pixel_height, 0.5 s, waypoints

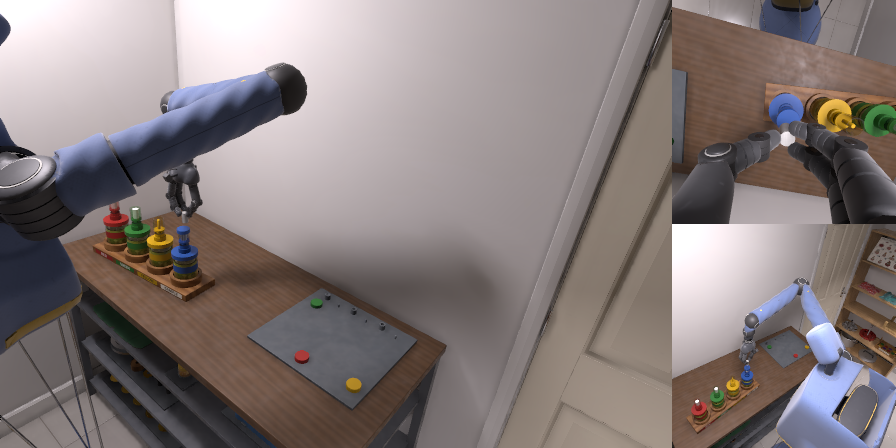R -451 640 1322, -2 100 1, -88 -3 48, 9, tips 0 -15 176, 15 15 178, -15 16 178. Base. Camera 951, 4 44 90, 99 -10 0

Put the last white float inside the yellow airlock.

R160200311500500501491t500507498i500494498m500495499 B500500500
